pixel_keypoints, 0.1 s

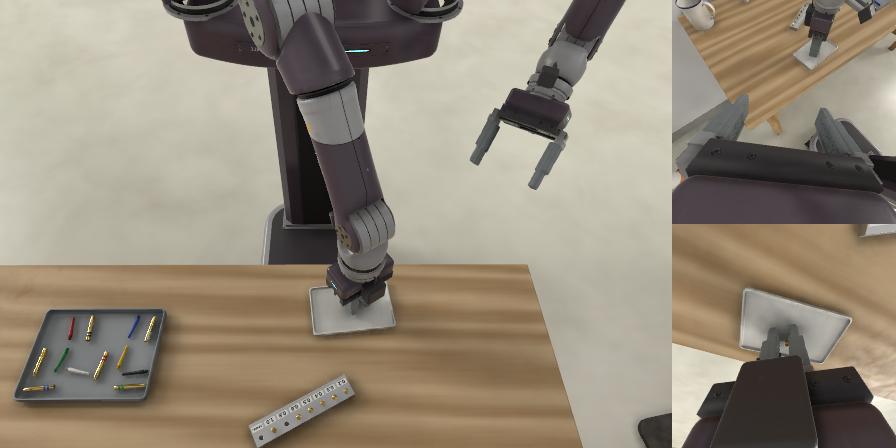R 36 133 773, -1 59 81, -84 44 -33, 17. L 280 -92 745, -44 89 15, -73 -45 52, 94. Camera 720, 1 -59 -81

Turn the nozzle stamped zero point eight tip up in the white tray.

R524561502 L703316500637397500700437500
